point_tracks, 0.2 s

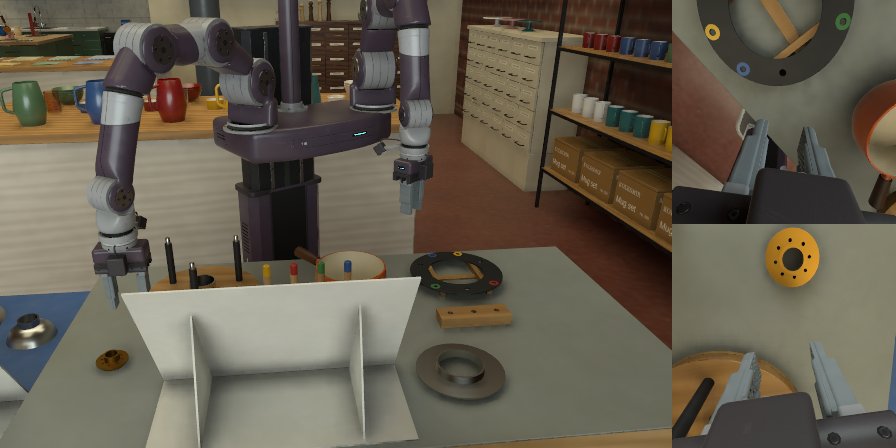R -406 151 1101, 1 92 39, -100 5 -8, 50. L 181 -42 1340, 1 92 39, -66 30 -69, 31. Base. Camera 645, -1 -92 -38
0: (119.4, 244.5, 1.054)
1: (147.3, 298.5, 1.104)
2: (111.1, 300.6, 1.098)
10: (412.6, 157.1, 1.294)
11: (404.2, 208.3, 1.323)
12: (416.2, 202.5, 1.358)
base: (0.000, 0.000, 0.000)

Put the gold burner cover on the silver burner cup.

0: (101.1, 259.6, 1.007)
1: (131.0, 315.5, 1.056)
2: (93.0, 317.9, 1.050)
10: (412.6, 157.2, 1.294)
11: (404.1, 208.4, 1.323)
12: (416.1, 202.6, 1.358)
